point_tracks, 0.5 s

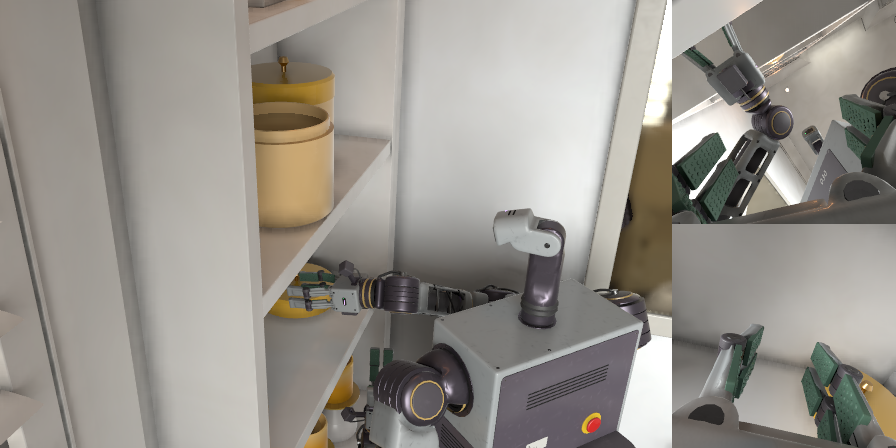R -76 145 1506, -92 -1 39, 37 -39 84, 55. L 96 310 1468, 0 -87 -50, -10 50 -86, 112. Camera 2172, 0 -90 -43
0: (351.3, 291.3, 1.459)
1: (293.7, 296.7, 1.474)
2: (307.6, 280.7, 1.538)
10: (378.2, 407.4, 1.528)
11: (378.4, 388.5, 1.411)
12: (380.9, 346.7, 1.525)

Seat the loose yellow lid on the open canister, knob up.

0: (359.6, 267.4, 1.530)
1: (311.1, 274.2, 1.586)
2: (331.6, 262.4, 1.639)
10: (378.2, 407.4, 1.528)
11: (378.4, 388.5, 1.411)
12: (380.9, 346.6, 1.525)
